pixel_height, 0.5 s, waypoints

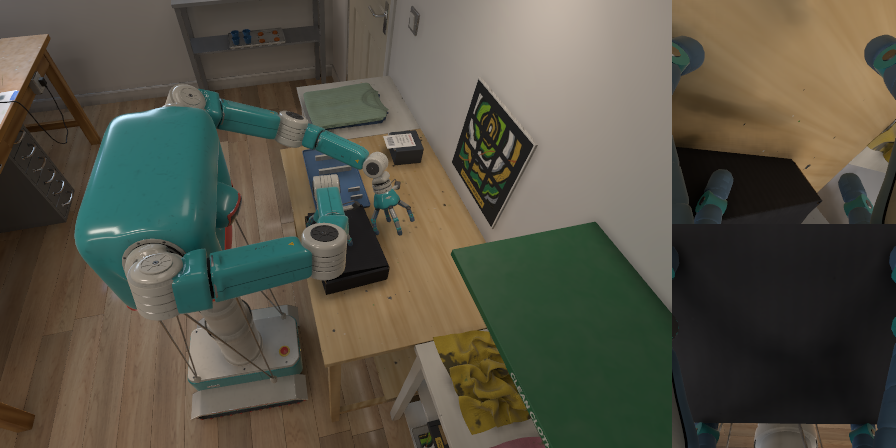R -23 970 725, 2 100 1, -47 1 -88, 126, tips 0 -76 122, 76 0 122, 0 76 122, -74 0 122. L 191 995 780, 32 82 -47, 94 -20 29, 109, tips 0 63 123, 62 0 123, 0 -59 124, -63 0 123. Base. Camera 1058, 0 78 62, 100 0 0

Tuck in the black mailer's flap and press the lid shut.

R312234103499499496499t500506502i492500503m500495502r503500501 L393224064500499500509t500500500i500500501m500491498r499500500 B500500500
